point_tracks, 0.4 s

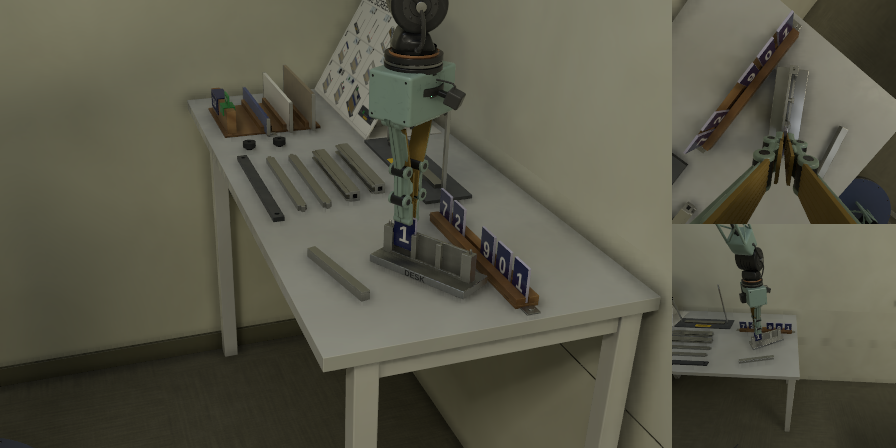R 116 -24 1387, -1 90 43, -66 32 -68, 3. Camera 1485, 0 -90 -44
0: (408.9, 139.1, 1.335)
1: (410.0, 205.9, 1.395)
2: (401.4, 210.3, 1.379)

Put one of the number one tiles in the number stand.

0: (408.2, 147.7, 1.341)
1: (409.1, 214.2, 1.400)
2: (401.7, 218.1, 1.386)
